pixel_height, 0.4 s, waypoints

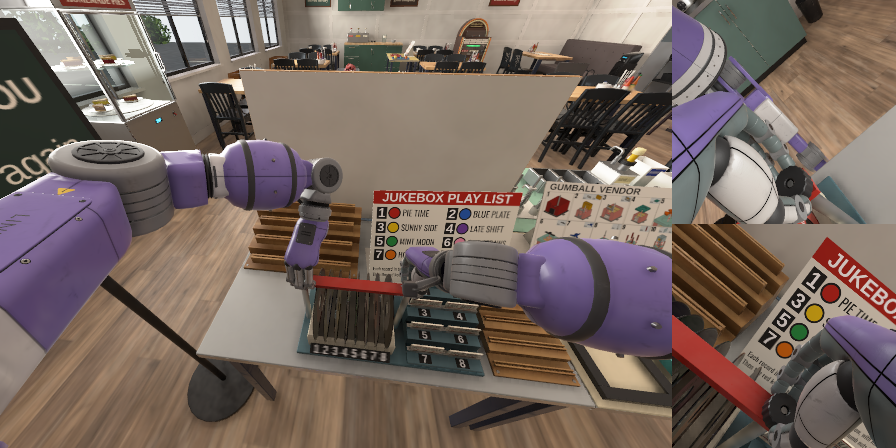R 159 423 266, -1 100 0, -3 0 100, 24, tips 9 28 124, 22 65 125, 4 68 126, -13 61 122. L -73 422 294, 0 100 0, 27 0 96, 23, tips 20 -27 124, 21 -67 125, 3 -62 124, -12 -60 122. Base. Head 6 42. Camera 637, 0 67 74, 100 0 0

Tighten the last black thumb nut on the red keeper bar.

R410284214499535499484t512534486i498480493m500487495r500500500 L302274215501535500484t495470488i500521493m501506497r500500500 B500500500 E500500
